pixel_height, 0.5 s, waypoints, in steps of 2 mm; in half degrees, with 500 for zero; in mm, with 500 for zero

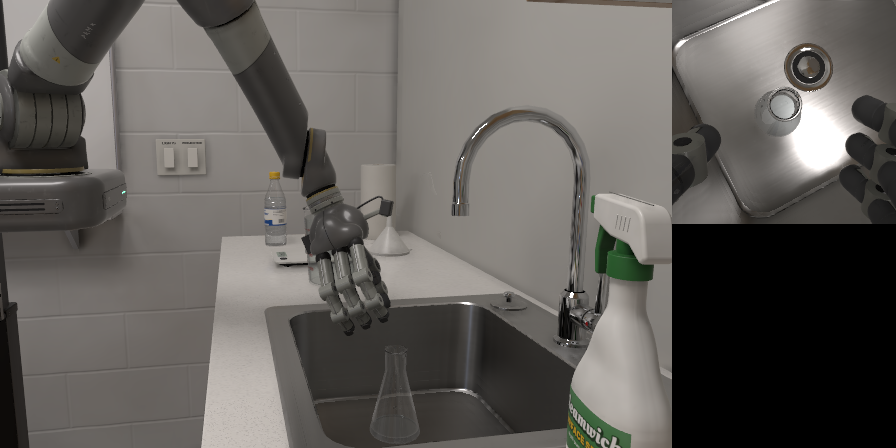R 59 276 884, 41 89 -20, -32 -6 -94, 96, tips 0 -61 176, 30 58 178, 0 59 178, -30 58 178. Camera 1229, 0 16 99, 100 0 0

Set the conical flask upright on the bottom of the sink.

R359270505500500501499t500500500i500500500m500500499r500500500
